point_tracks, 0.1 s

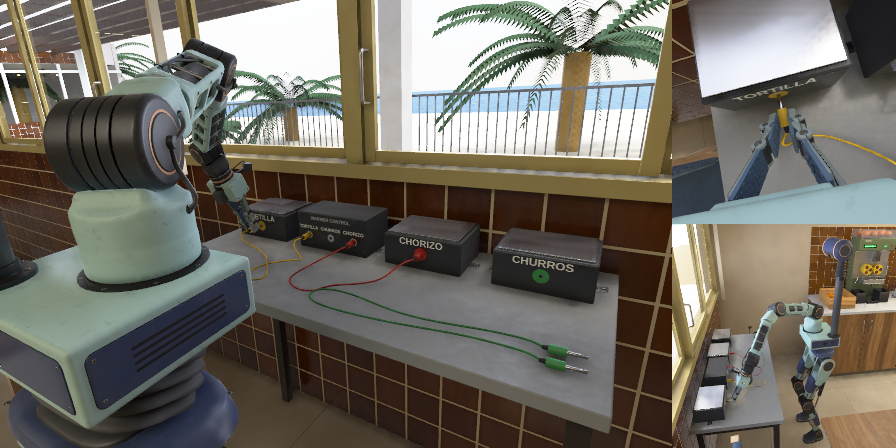R -264 3 1257, 29 72 62, 84 12 -54, 15. Base. Camera 1238, -6 -95 -31
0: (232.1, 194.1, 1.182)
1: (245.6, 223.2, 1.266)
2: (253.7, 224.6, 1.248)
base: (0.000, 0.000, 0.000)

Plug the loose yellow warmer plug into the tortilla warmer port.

0: (232.3, 193.7, 1.181)
1: (247.8, 223.0, 1.262)
2: (252.5, 223.7, 1.251)
